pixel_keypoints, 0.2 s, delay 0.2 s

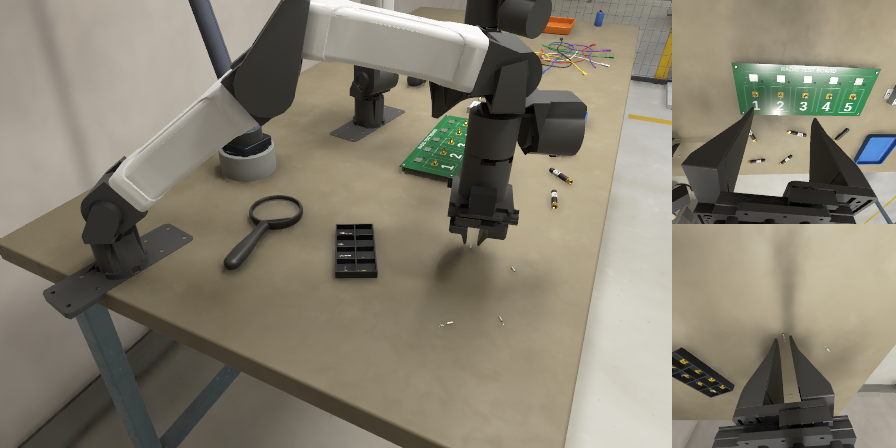R 191 17 696, 0 86 51, 97 14 -22, 15. L 195 -212 874, 2 79 61, 61 -50 62, 75. Camera 436, -2 -82 -57

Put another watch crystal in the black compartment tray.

R648407508624522506646526508 L617216500
